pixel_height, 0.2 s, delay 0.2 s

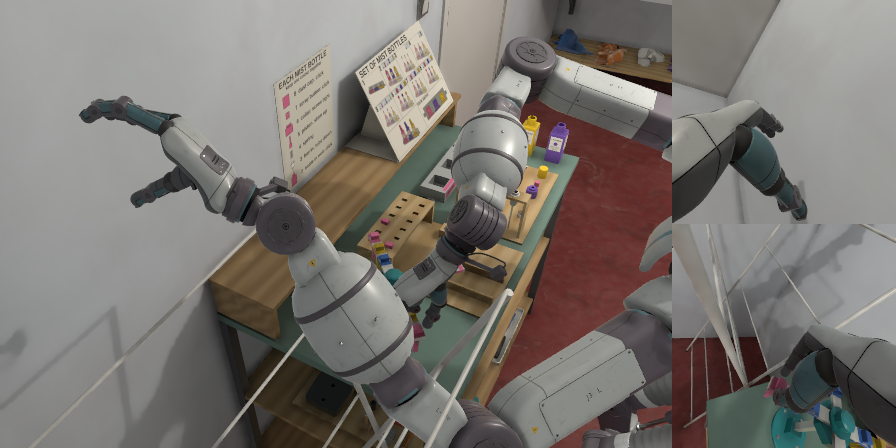R 130 935 764, 1 100 0, -96 1 -28, 12, tips 22 35 154, 23 81 155, 9 54 88. L -319 456 685, -97 18 16, 17 98 -10, 119, tips 21 14 152, 30 -130 154, 6 -130 154. Camera 1158, -2 65 76, 100 4 0

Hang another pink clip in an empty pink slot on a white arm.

R413293265500516500503t500498500i500502500m500500505 L121156702i500500500m500500500
